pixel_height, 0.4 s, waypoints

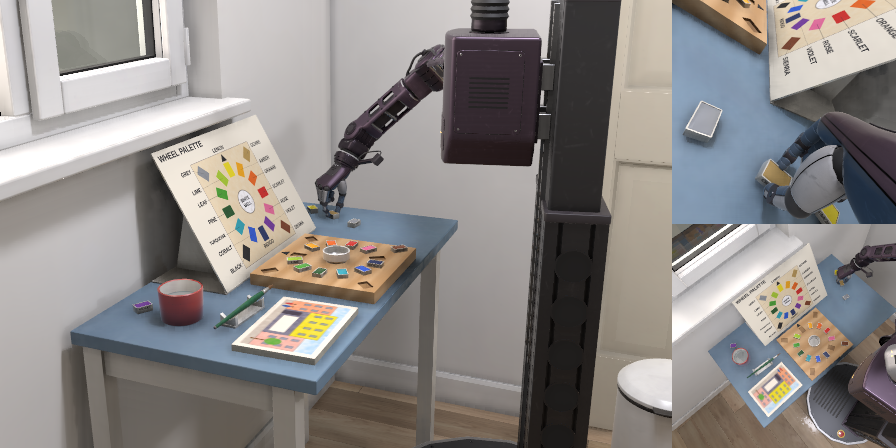R -11 606 1932, 0 100 0, -79 0 -62, 7, tips 13 26 104, 13 54 105, 5 36 55, -8 33 51, -18 33 45. Base. Camera 623, 0 31 95, 100 1 0

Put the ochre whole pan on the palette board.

R331210019499500501493t501509497i501490497m500501498r500501497l500501498 B500500500
